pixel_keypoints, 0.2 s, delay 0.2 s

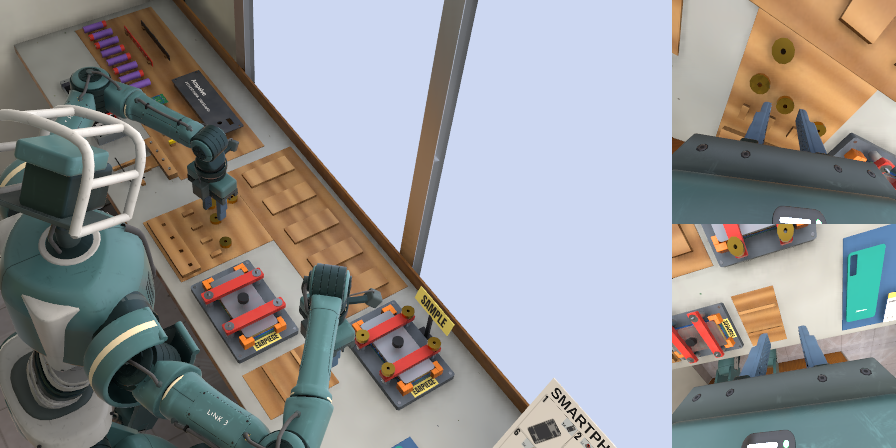R -21 232 1597, -5 64 76, 54 66 -52, 40. L -275 -34 1985, -5 64 76, 75 53 -39, 36. Base. Camera 1545, 5 -64 -77

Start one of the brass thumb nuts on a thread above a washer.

R490633500 L376432507388495507371476507
